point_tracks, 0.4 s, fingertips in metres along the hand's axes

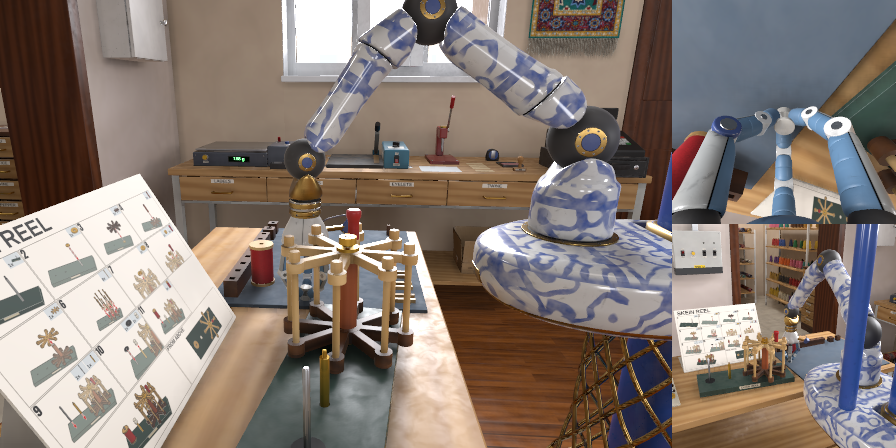R -59 125 908, -1 96 28, -6 28 -96, 12, tips 0 -14 146, 12 8 147, -12 7 146. Base. Camera 405, 0 -96 -28
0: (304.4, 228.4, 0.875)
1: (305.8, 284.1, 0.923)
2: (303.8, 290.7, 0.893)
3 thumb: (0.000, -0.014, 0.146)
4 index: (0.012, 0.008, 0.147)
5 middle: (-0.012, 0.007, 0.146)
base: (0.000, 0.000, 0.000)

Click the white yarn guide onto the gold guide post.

0: (304.2, 206.3, 0.854)
1: (305.3, 265.5, 0.898)
2: (304.1, 269.4, 0.878)
3 thumb: (0.000, -0.002, 0.141)
4 index: (-0.004, -0.003, 0.137)
5 middle: (0.002, -0.001, 0.138)
